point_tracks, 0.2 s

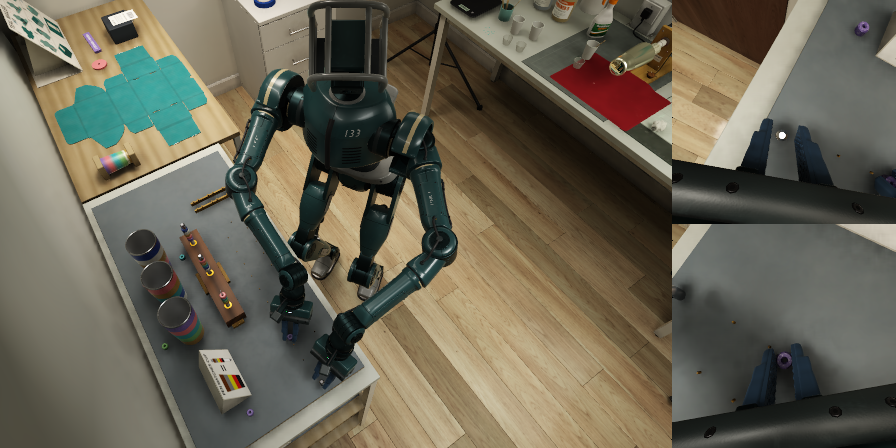R -132 322 1288, -9 88 47, -98 -16 11, 16. L -38 412 1191, -33 78 53, -75 -56 35, 26. Base. Camera 1287, -1 -54 -84
0: (290.9, 301.9, 1.232)
1: (295.1, 336.4, 1.286)
2: (282.9, 334.0, 1.290)
10: (335.9, 349.9, 1.127)
11: (314.5, 372.4, 1.199)
12: (327.2, 384.3, 1.183)
base: (0.000, 0.000, 0.000)

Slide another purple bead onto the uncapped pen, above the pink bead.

0: (287.7, 297.4, 1.221)
1: (289.1, 331.9, 1.276)
2: (282.3, 330.5, 1.278)
10: (335.9, 350.0, 1.127)
11: (314.5, 372.5, 1.199)
12: (327.2, 384.4, 1.183)
